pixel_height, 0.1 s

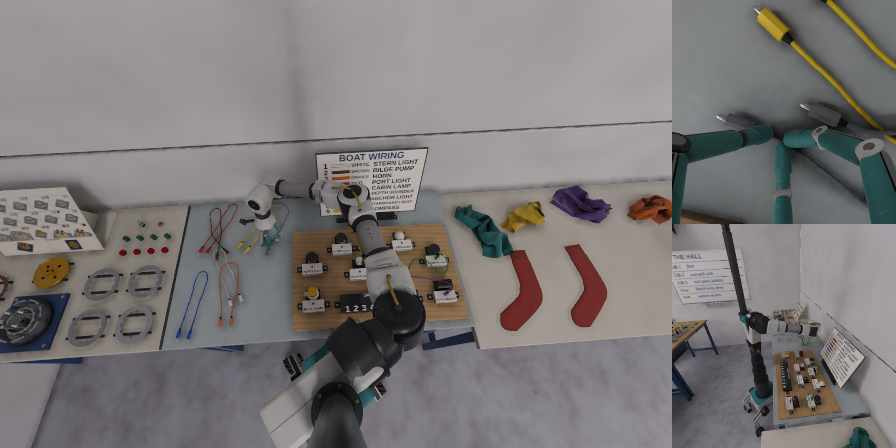R -292 1105 483, -6 99 -16, 32 17 93, 8, tips 0 -19 199, 6 3 199, -5 2 199. Base. Camera 1105, 0 89 46, 100 0 0

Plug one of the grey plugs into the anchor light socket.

R268247000500500500502t500496503i499500499m500502501 B500500500
